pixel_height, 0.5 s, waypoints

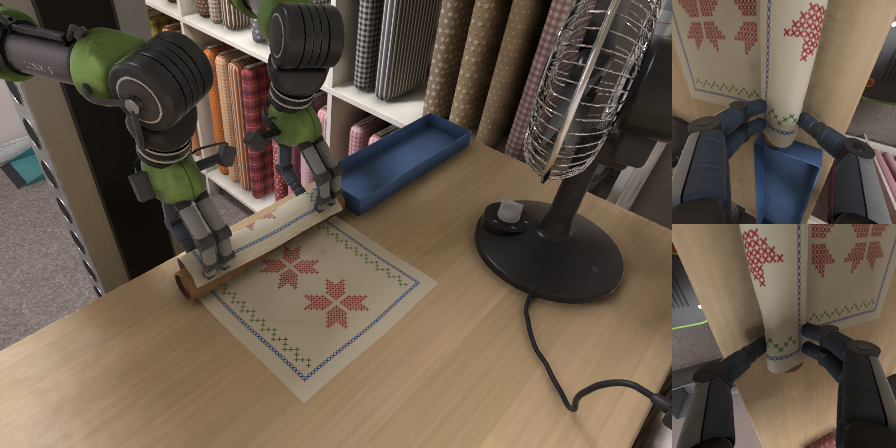R -150 441 435, 26 93 -25, 66 -36 -66, 34, tips 0 -24 145, 12 27 146, -12 27 146. L -16 440 571, 26 93 -26, -66 37 66, 33, tips 0 23 144, 12 -27 146, -12 -27 146. Base. Camera 482, 3 65 76, 100 -4 0

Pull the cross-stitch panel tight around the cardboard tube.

R196253034508500508486t500505499i500495500m500494499 L303194034508500509487t500497500i500503500m500503499
